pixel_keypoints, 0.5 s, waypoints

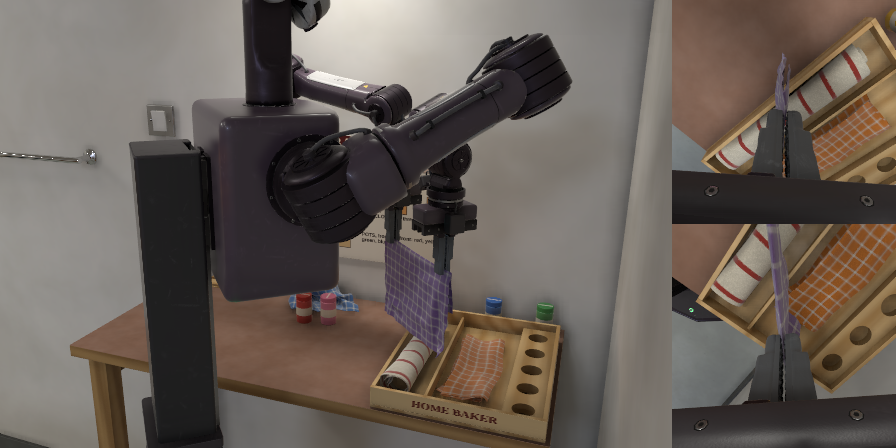R 198 81 1214, 0 96 28, 93 -10 36, 2. L 122 28 1395, 0 96 28, 93 -11 36, 2. Base. Camera 672, 0 -96 -28

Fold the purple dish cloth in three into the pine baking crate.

R608471499599565498611562500 L558436499562517500551518498 B500500500
